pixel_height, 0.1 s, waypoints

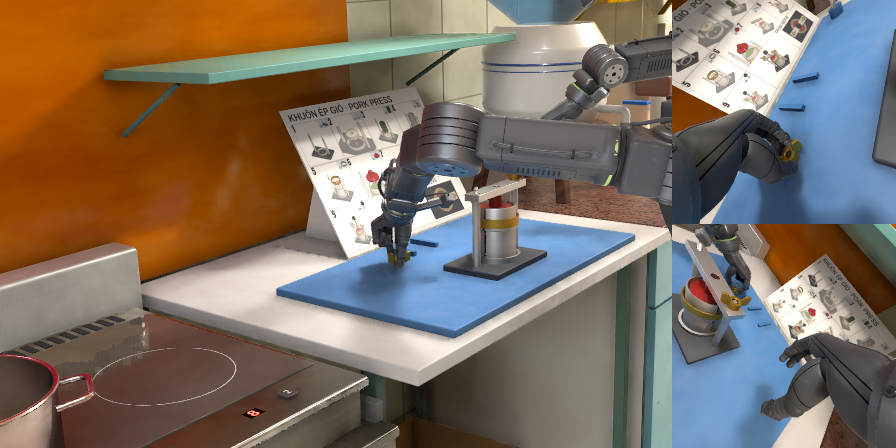R 414 347 1833, 0 100 0, -96 0 29, 56, tips 13 5 105, 20 74 105, 5 74 105, -8 34 55, -18 34 49. L 93 499 1688, -1 100 4, 24 5 -97, 13, tips 12 -26 104, 20 -52 105, 6 -51 104, -8 -33 52, -17 -33 47. Base. Camera 533, -1 24 97, 100 5 0

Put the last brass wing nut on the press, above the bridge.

R552156186500500500501t500500500i500500500m500500500r500500498l501500499 L402235079500499500488t501492499i499506498m500503499r500500499l500500498 B500500500
